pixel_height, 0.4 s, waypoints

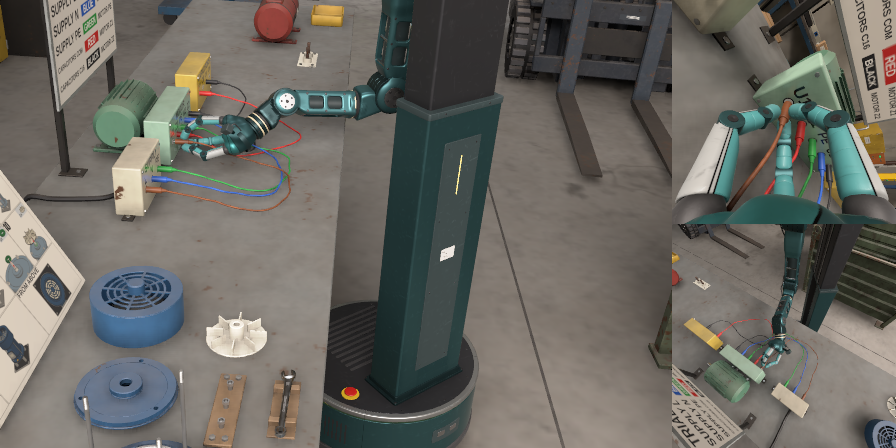R -306 764 1713, -97 24 4, -8 -48 87, 10, tips 0 -13 152, 13 8 152, -10 6 152. Base. Camera 815, 3 49 87, 100 -5 0

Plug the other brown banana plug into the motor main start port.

R187141052500500500490t500518491i480488487m520489485 B500500500
